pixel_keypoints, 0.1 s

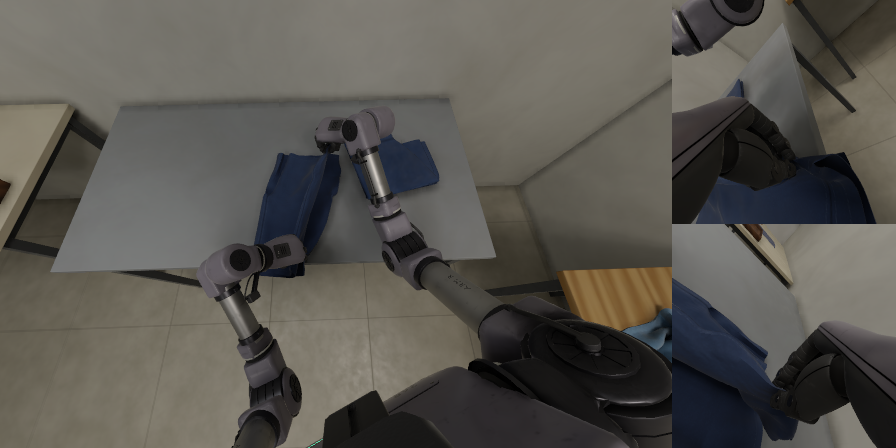R -32 -239 718, -13 11 99, -94 -34 -8, 0, tips 14 37 124, 21 51 125, 5 50 127, -11 47 122, -28 49 109. L -120 98 660, -5 16 99, -96 28 -9, 0, tips 15 -44 124, 21 -57 124, 5 -52 128, -11 -49 122, -29 -50 109. Base. Head -25 69. Camera 726, 0 -36 -93

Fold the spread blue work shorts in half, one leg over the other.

R501363529497392523491390522t505532485i499482491m500489493r499500500l500500500 L454547515457550511464548511t505470484i499511495m500515493r500501500l500499500 B500500500 E500500
